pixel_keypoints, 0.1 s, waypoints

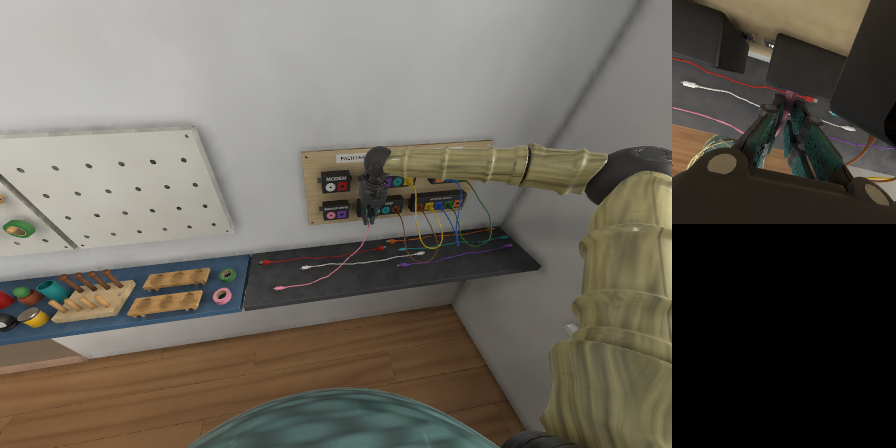R 116 -26 811, -3 65 76, 99 -10 12, 11. Base. Camera 1432, 0 -76 -65

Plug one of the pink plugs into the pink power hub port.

R536449506528486509533485507 B500500500
